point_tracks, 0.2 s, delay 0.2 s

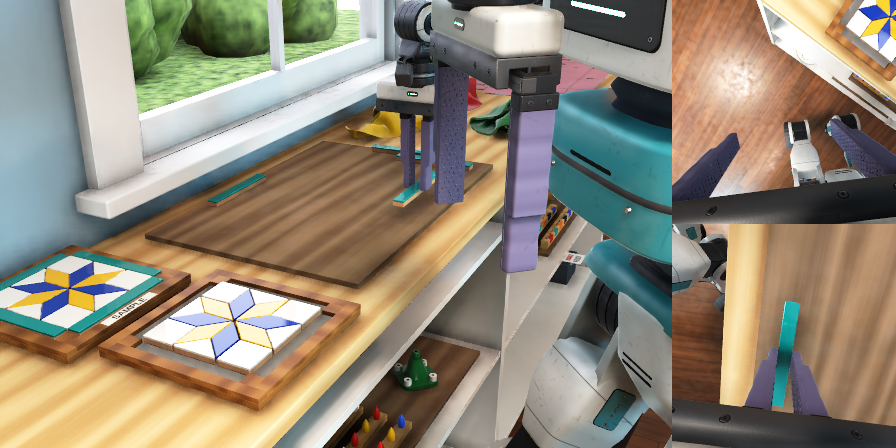R 135 -72 1269, 3 92 39, -87 -17 46, 18. L 114 -5 605, 2 92 39, -22 -37 90, 128. Base. Camera 485, -2 -92 -39
0: (417.5, 109.1, 1.222)
1: (427.4, 181.4, 1.260)
2: (406.0, 178.1, 1.278)
10: (487.7, 65.2, 0.559)
11: (446.4, 186.2, 0.672)
12: (520.9, 255.6, 0.539)
base: (0.000, 0.000, 0.000)

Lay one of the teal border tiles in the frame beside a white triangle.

0: (389.8, 122.9, 1.147)
1: (399.0, 199.4, 1.186)
2: (380.2, 196.1, 1.201)
10: (487.2, 65.6, 0.559)
11: (446.0, 186.5, 0.672)
12: (520.4, 256.0, 0.539)
